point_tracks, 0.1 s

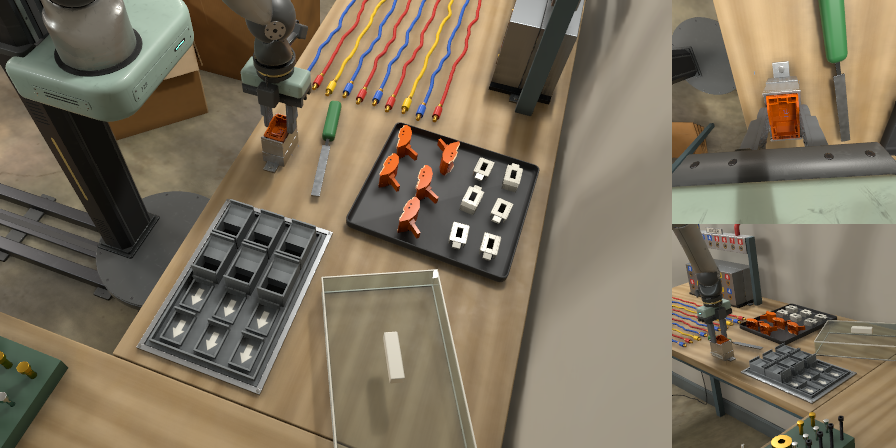R -104 -189 1036, -2 58 82, 94 29 -19, 35. Base. Camera 814, 2 -57 -82
0: (274.4, 69.7, 0.938)
1: (265.4, 117.6, 1.041)
2: (292.9, 125.3, 1.031)
base: (0.000, 0.000, 0.000)

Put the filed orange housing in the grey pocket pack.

0: (273.5, 59.8, 0.920)
1: (265.7, 109.9, 1.023)
2: (291.1, 117.0, 1.014)
